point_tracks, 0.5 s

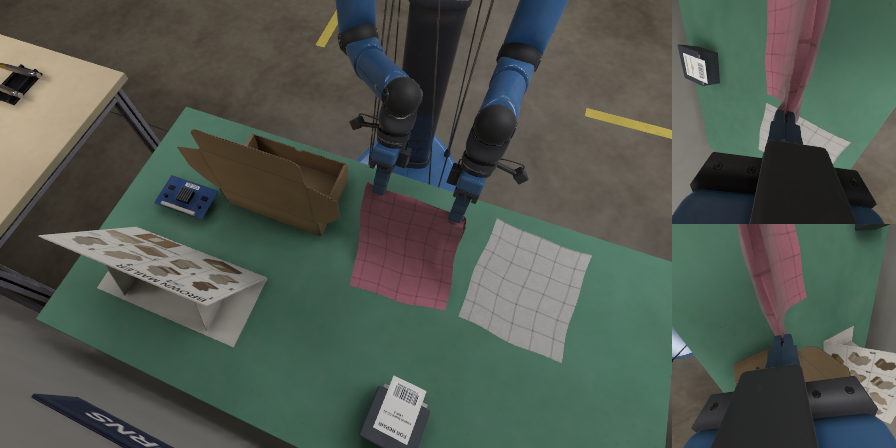R 102 -85 963, -13 74 66, -39 57 -72, 2. L 268 -21 925, -13 74 66, 39 -57 72, 3. Base. Camera 1850, -5 -43 -90
0: (389.9, 141.4, 0.884)
1: (380.3, 184.1, 0.971)
2: (377.3, 189.0, 0.955)
10: (474.4, 169.2, 0.846)
11: (456.3, 210.9, 0.933)
12: (454.5, 216.7, 0.916)
base: (0.000, 0.000, 0.000)

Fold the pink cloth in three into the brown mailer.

0: (390.2, 102.1, 0.835)
1: (368.3, 154.3, 0.899)
2: (364.8, 155.7, 0.882)
10: (472.2, 141.9, 0.785)
11: (443.1, 194.0, 0.850)
12: (440.5, 196.7, 0.830)
